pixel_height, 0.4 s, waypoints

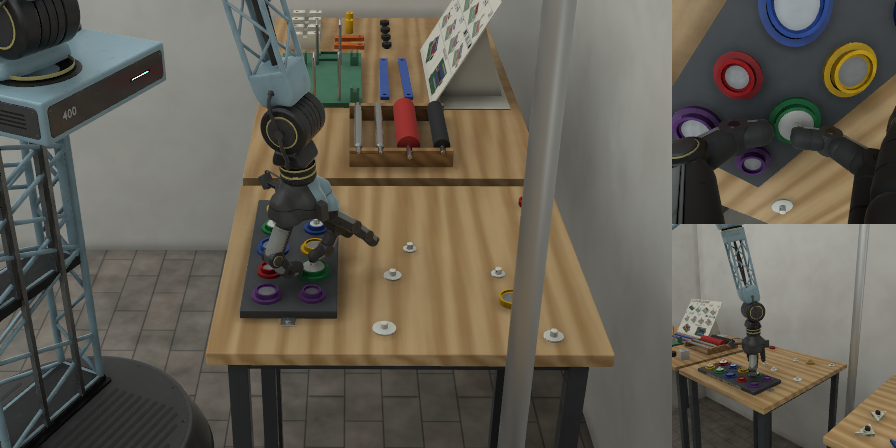R -52 900 1461, 6 100 4, 77 -8 63, 16, tips 0 -23 158, 30 118 163, 0 16 152, -30 124 157. Camera 934, 0 49 87, 100 0 0

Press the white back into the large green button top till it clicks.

R305262041500500502511t500500500i500504496m500511516r500500500
